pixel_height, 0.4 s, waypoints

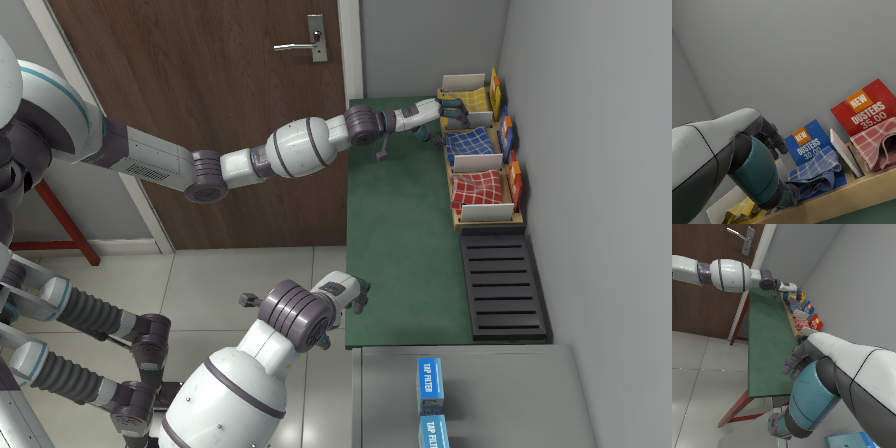R -71 936 513, 1 100 0, 53 0 85, 71, tips 21 13 153, 29 104 155, 5 103 154. L 228 1043 1130, 73 66 16, -65 75 -12, 54, tips 22 -20 154, 30 -94 155, 5 -94 154. Base. Camera 1125, -6 78 62, 100 8 0

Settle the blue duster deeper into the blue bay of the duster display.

R337321189500500500501t500500500i500500500m500500500 L450131079500500500485t500493500i500509500m500509501
